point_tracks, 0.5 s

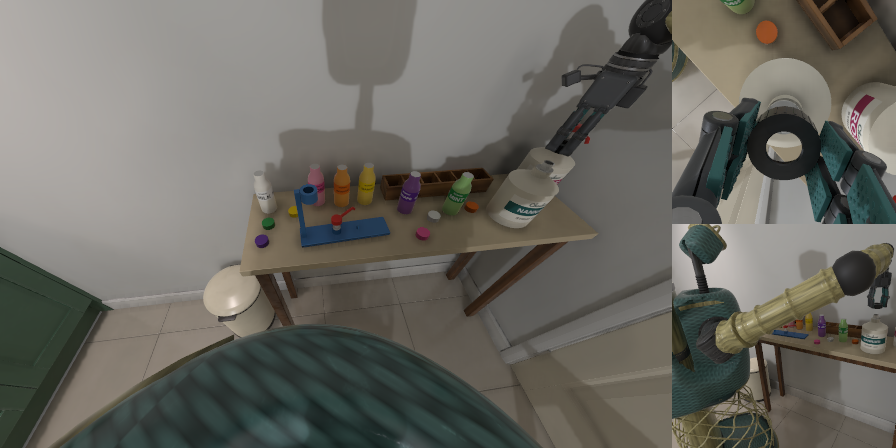R 564 -202 549, -1 67 74, 75 -48 45, 49. Base. Camera 536, 0 -66 -75
0: (609.8, 85.5, 0.460)
1: (560.5, 145.2, 0.534)
2: (568.9, 136.2, 0.565)
base: (0.000, 0.000, 0.000)

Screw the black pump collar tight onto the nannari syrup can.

0: (592.1, 107.3, 0.493)
1: (548.5, 160.1, 0.569)
2: (555.9, 152.1, 0.595)
